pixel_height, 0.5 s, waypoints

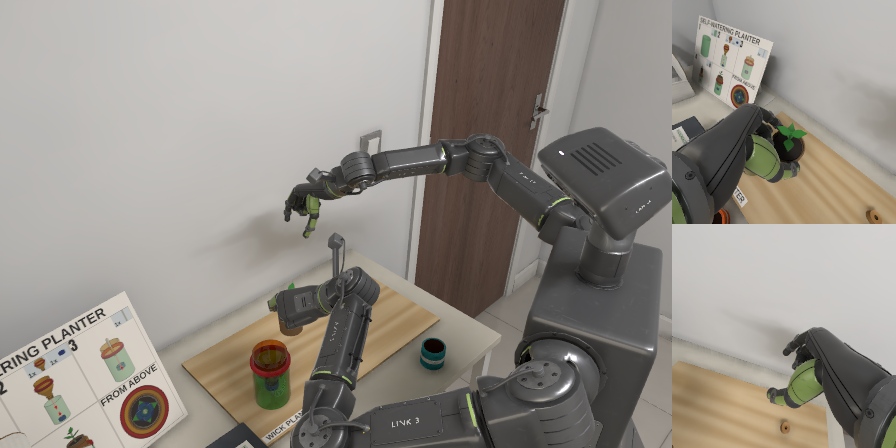R -83 691 1136, -32 94 -12, -62 -11 78, 39, tips 15 9 124, 15 84 126, 6 43 74, -10 40 66, -21 39 60. L -86 770 933, -15 73 66, 97 -2 24, 35, tips 15 -13 124, 15 -82 125, 6 -45 65, -10 -42 57, -22 -41 52. Base. Camera 982, 1 52 85, 100 -1 0

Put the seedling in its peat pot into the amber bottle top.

R296223291500500500501t500500501i500500500m500500500r500500500l500500500 L266321229500487500485t500493500i500507500m500500500r500500500l500500500 B500500500
